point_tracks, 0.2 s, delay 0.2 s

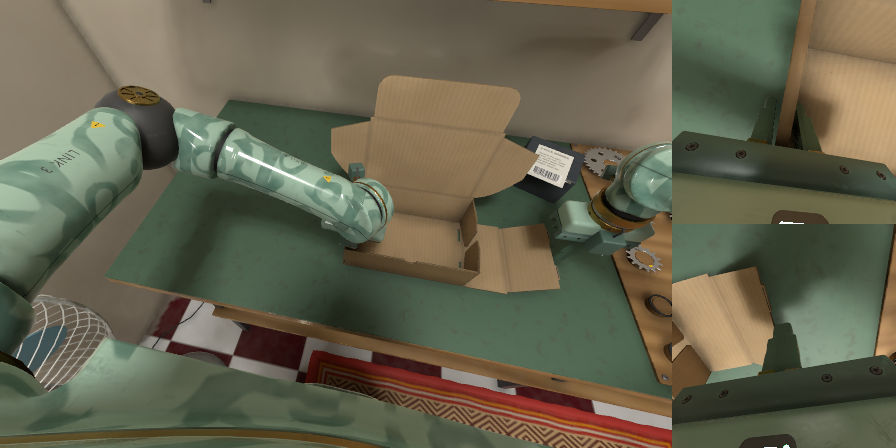R 421 54 526, 4 55 83, 98 15 -15, 0. L 31 11 602, -2 15 99, 97 25 -2, 21. Base. Head 12 57. Camera 530, 0 -55 -83
0: (609.2, 214.9, 0.426)
1: (553.8, 250.7, 0.528)
2: (565.4, 252.5, 0.525)
10: (354.2, 219.2, 0.483)
11: (358.8, 230.6, 0.601)
12: (340.4, 225.9, 0.602)
base: (0.000, 0.000, 0.000)
head: (0.207, 0.988)

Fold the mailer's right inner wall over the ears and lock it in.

0: (588.5, 206.0, 0.421)
1: (536.0, 243.8, 0.523)
2: (547.8, 245.6, 0.520)
10: (352.4, 224.8, 0.494)
11: (357.1, 233.0, 0.613)
12: (339.0, 228.3, 0.614)
head: (0.209, 0.987)
